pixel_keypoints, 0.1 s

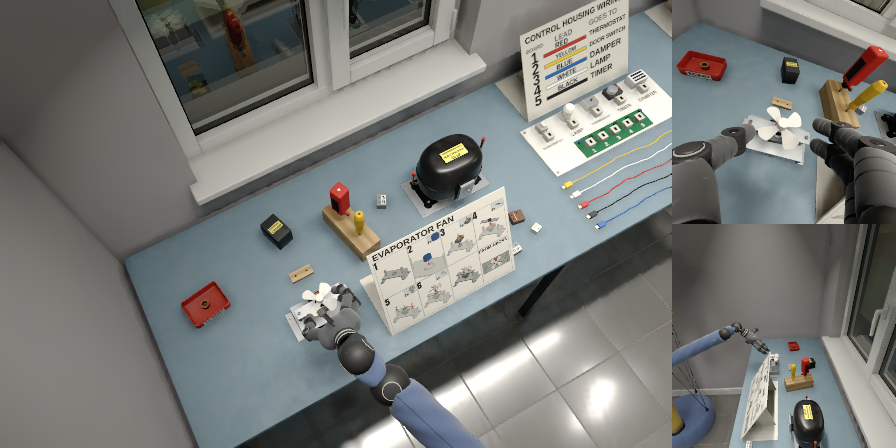R -28 215 1517, -28 -28 92, 77 -63 5, 73, tips 0 -49 177, 15 47 178, -15 47 178. Base. Camera 1642, -4 -44 -89

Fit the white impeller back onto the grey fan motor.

R513676478479660476515624481t500492500i500509500m500508500 B500500500
